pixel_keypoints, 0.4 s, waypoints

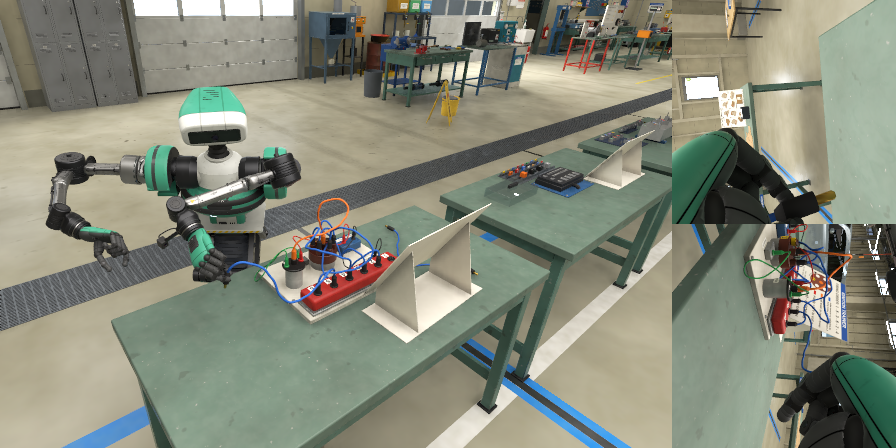R -652 122 1260, 42 88 -24, 87 -31 38, 15, tips 15 26 124, 15 69 125, 6 43 74, -10 40 66, -21 39 59. L -289 136 1125, 72 58 38, -7 -49 87, 2, tips 15 -35 124, 16 -59 125, 7 -45 63, -10 -43 56, -22 -41 51. Base. Camera 917, 4 -88 -48

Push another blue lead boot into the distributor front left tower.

R270507500273564499289555501t500500500i500500500m500501500r500500500l501500500 L356514545392552528390556535t503481493i504519493m500500500r500500500l501501501 B500500500
